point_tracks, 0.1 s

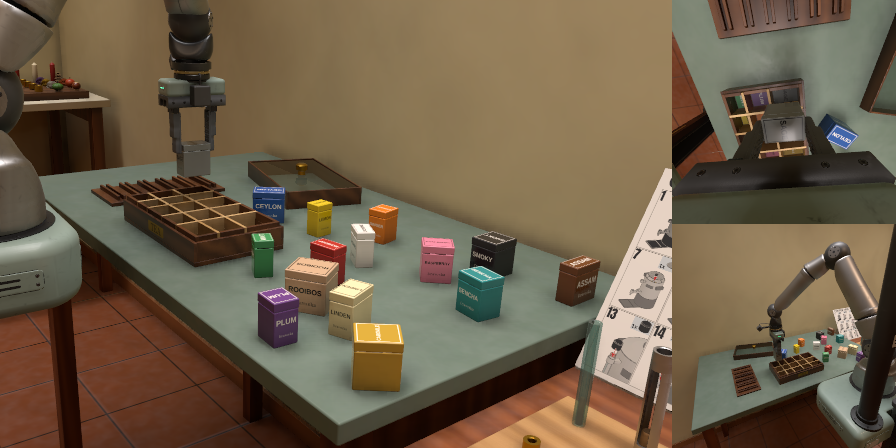R -263 -146 1302, -4 95 30, 82 -14 55, 53. Base. Camera 411, 4 -95 -31
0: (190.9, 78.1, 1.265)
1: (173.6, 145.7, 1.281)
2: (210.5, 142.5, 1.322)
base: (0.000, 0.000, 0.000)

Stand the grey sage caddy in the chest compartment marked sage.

0: (189.9, 81.2, 1.279)
1: (175.6, 147.9, 1.297)
2: (206.6, 144.9, 1.334)
